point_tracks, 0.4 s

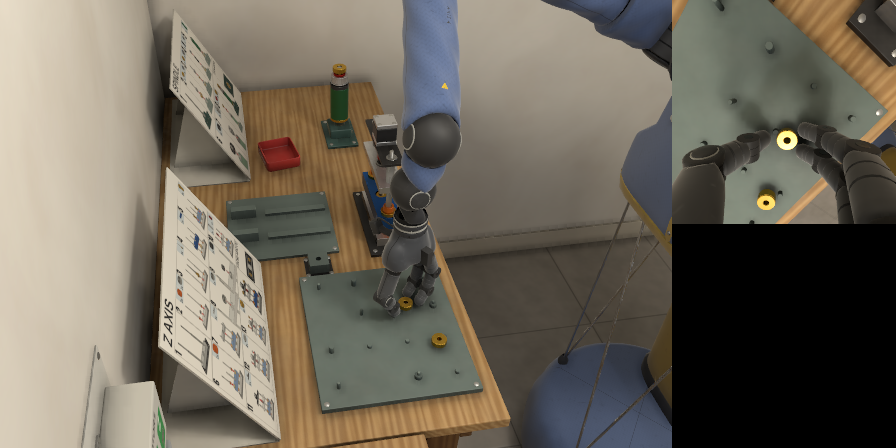R 130 143 1310, 1 77 64, 72 -45 53, 33, tips 0 -29 176, 15 27 178, -15 27 178. Base. Camera 976, 0 -77 -64
0: (407.1, 251.6, 1.234)
1: (394.0, 305.9, 1.296)
2: (412.7, 291.7, 1.325)
3: (0.000, -0.029, 0.176)
4: (0.015, 0.027, 0.178)
5: (-0.015, 0.027, 0.178)
base: (0.000, 0.000, 0.000)

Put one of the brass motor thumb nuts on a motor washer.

0: (407.3, 251.8, 1.235)
1: (397.0, 304.0, 1.301)
2: (410.1, 294.1, 1.321)
3: (0.000, -0.019, 0.176)
4: (0.015, 0.017, 0.178)
5: (-0.015, 0.017, 0.178)
